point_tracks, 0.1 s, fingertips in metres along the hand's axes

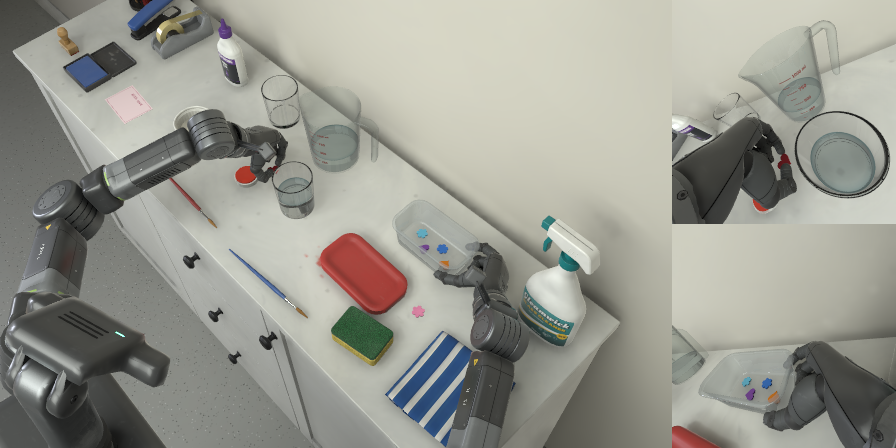R 225 68 1267, -53 -19 82, 74 -58 35, 49, tips 16 2 124, 16 87 125, 6 45 63, -10 43 56, -22 42 50. L -126 -109 1403, 17 62 77, -47 73 -49, 7, tips 18 -31 106, 18 -61 108, 6 -44 67, -10 -41 59, -22 -40 54. Camera 1966, -7 -58 -81
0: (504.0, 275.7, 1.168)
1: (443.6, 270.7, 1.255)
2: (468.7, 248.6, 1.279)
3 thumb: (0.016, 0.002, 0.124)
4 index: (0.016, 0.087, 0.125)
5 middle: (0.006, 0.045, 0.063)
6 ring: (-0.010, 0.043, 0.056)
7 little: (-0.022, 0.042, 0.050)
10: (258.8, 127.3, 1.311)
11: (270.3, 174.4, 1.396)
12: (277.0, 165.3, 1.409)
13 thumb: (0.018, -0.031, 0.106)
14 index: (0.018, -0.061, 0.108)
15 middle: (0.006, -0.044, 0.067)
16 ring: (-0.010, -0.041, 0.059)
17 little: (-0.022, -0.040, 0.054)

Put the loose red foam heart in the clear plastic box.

0: (503.7, 276.4, 1.170)
1: (446.2, 269.1, 1.260)
2: (465.7, 251.9, 1.279)
3 thumb: (0.015, 0.025, 0.124)
4 index: (0.017, 0.065, 0.124)
5 middle: (0.007, 0.044, 0.063)
7 little: (-0.021, 0.041, 0.051)
10: (258.7, 127.2, 1.311)
11: (270.6, 173.9, 1.396)
12: (276.6, 165.7, 1.408)
13 thumb: (0.017, -0.032, 0.105)
14 index: (0.019, -0.058, 0.107)
17 little: (-0.021, -0.040, 0.054)
